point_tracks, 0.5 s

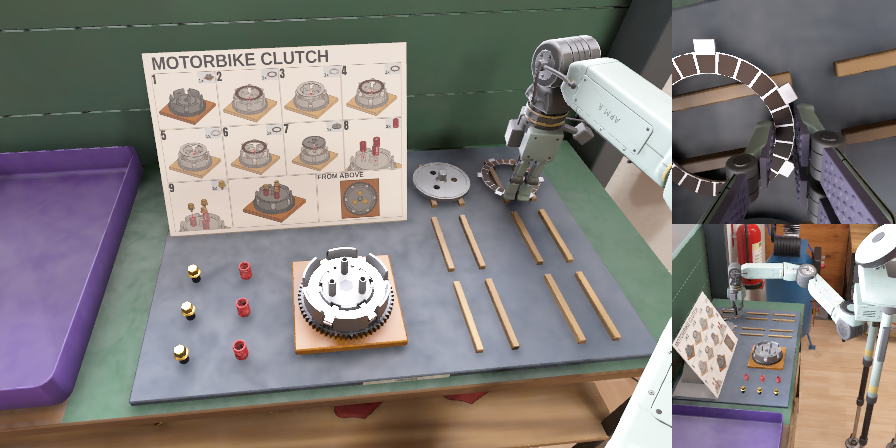R 338 -68 830, 0 70 72, -12 71 -69, 13. Camera 590, 0 -69 -72
0: (536.4, 132.6, 0.744)
1: (514.1, 180.9, 0.842)
2: (517.1, 192.5, 0.819)

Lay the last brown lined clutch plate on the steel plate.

0: (540.1, 122.8, 0.729)
1: (516.7, 174.2, 0.825)
2: (520.4, 183.6, 0.806)
